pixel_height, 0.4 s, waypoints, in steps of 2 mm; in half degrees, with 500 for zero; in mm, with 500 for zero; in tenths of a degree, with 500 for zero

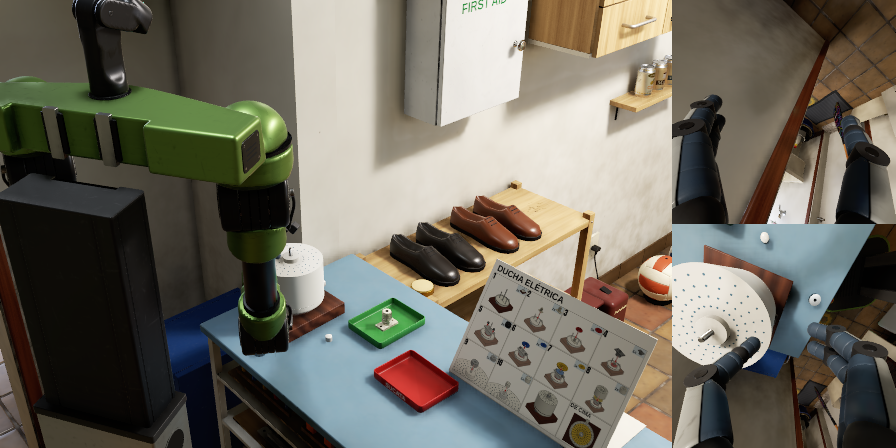R -183 1040 1668, -1 100 0, -39 -1 -92, 52, tips 0 -35 146, 12 34 146, -12 33 147. L -855 1017 1924, -21 88 43, -37 33 -87, 126, tips 0 75 145, 12 -74 147, -12 -74 147. Base. Camera 2129, -1 49 87, 100 2 0

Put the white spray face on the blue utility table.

R287238550500506499501t500500500i500500500m500500500 L035207556500500500500 B500500500
